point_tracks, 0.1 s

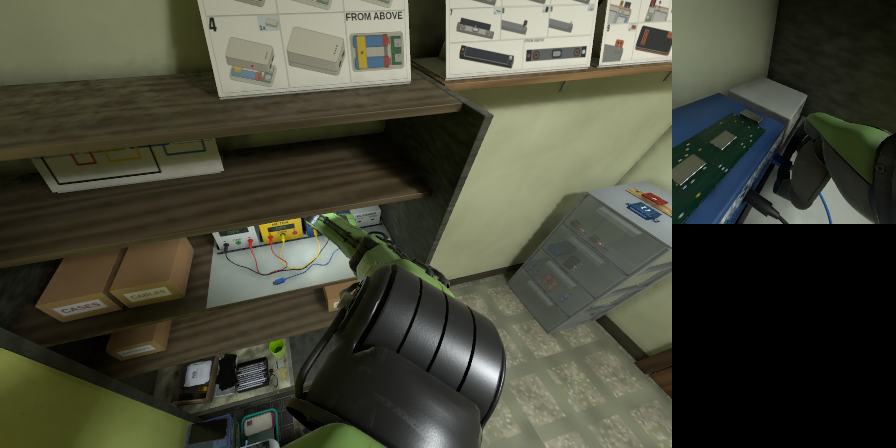R 21 24 982, -10 45 89, 93 -28 25, 2, tips 17 34 106, 18 58 109, 6 45 62, -11 43 56. Base. Head -63 45. Camera 1689, 0 -71 -71
0: (344.8, 214.1, 0.876)
1: (337.9, 230.1, 0.979)
2: (343.2, 228.4, 0.985)
3: (0.017, 0.034, 0.106)
4: (0.018, 0.058, 0.109)
5: (0.006, 0.045, 0.062)
6: (-0.011, 0.043, 0.056)
base: (0.000, 0.000, 0.000)
head: (-1.093, 0.787)

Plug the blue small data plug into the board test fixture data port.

0: (344.1, 213.5, 0.877)
1: (337.4, 229.5, 0.981)
2: (342.2, 228.0, 0.986)
3: (0.020, 0.047, 0.099)
4: (0.022, 0.042, 0.099)
head: (-1.091, 0.786)
